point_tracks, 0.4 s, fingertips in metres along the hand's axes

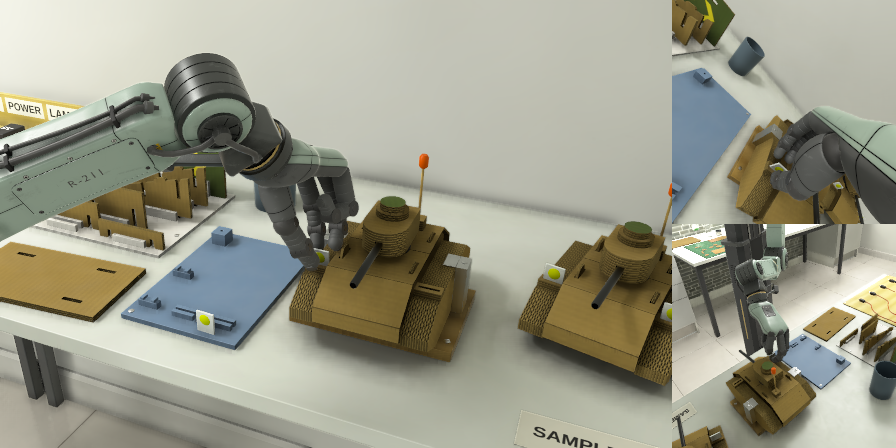R -23 28 813, 24 86 44, 43 -50 75, 21, tips 20 37 149, 31 75 150, 8 80 149, -14 50 76. Camera 1354, 2 -88 -47
0: (288.9, 155.5, 0.760)
1: (308.5, 255.1, 0.798)
2: (323.7, 237.1, 0.828)
3 thumb: (0.020, 0.037, 0.149)
4 index: (0.031, 0.075, 0.150)
5 middle: (0.008, 0.080, 0.149)
6 ring: (-0.014, 0.050, 0.076)

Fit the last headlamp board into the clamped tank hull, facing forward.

0: (282.2, 139.6, 0.744)
1: (299.1, 241.4, 0.785)
2: (314.0, 224.6, 0.814)
3 thumb: (0.019, 0.037, 0.148)
4 index: (0.031, 0.075, 0.151)
5 middle: (0.009, 0.076, 0.149)
6 ring: (-0.013, 0.049, 0.079)
